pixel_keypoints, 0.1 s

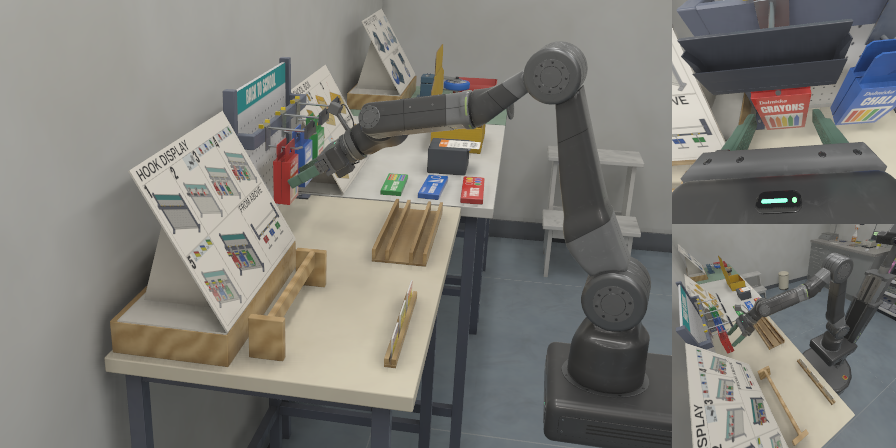R -78 -104 1818, -83 44 36, 22 -34 92, 80. Base. Camera 1508, 1 -94 -35

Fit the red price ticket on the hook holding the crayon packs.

R529389494477439494488418494 B500500500
